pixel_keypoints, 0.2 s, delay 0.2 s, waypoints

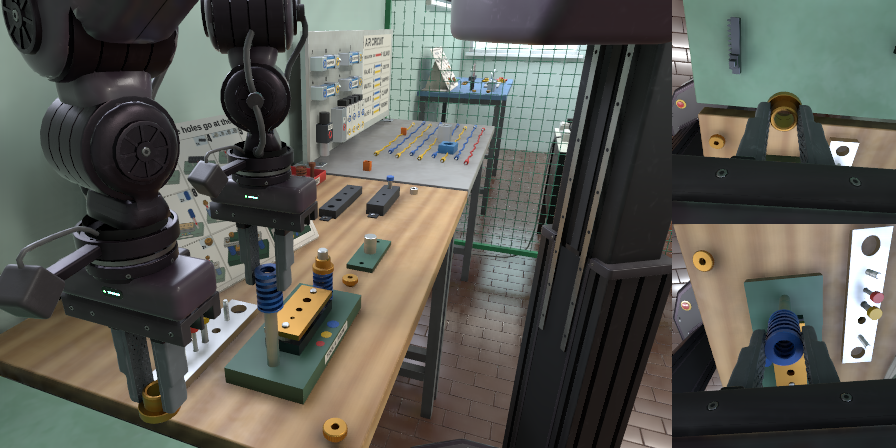R -80 61 559, 0 92 39, -94 -14 32, 30. L -149 138 395, 0 92 39, -93 -14 33, 23. Base. Camera 427, 0 -92 -39

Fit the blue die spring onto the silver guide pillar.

R426437505439583513424578495 L298552501312738491331747510 B500500500
